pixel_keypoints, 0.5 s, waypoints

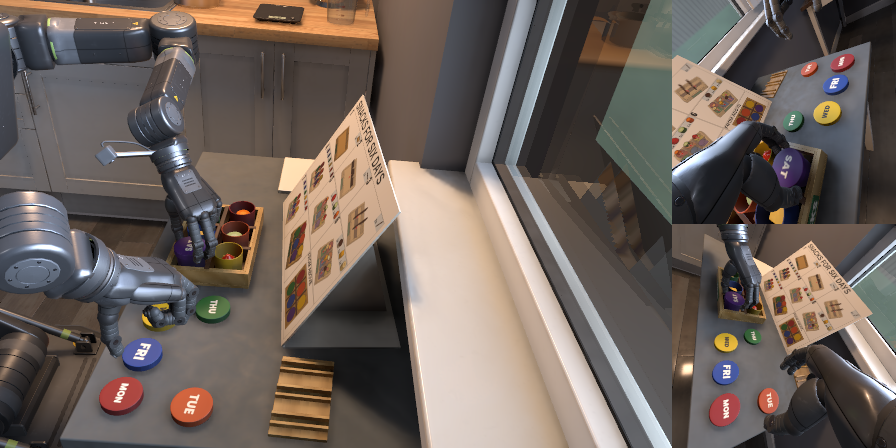R -233 130 658, -9 82 57, 66 -38 65, 69, tips 15 4 124, 24 89 126, 6 89 126, -10 40 66, -21 39 59. L -258 39 940, -8 83 56, -70 -44 56, 54, tips 15 -11 124, 24 -80 125, 6 -80 125, -10 -43 56, -22 -42 51. Base. Camera 641, 8 -82 -56

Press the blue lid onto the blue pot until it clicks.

R295569653274687648337645628t500500500i500500500m500500500r500500500l500500499 L351412497344486501369518494t501503500i500495500m500494500r500502506l501503506 B500500500
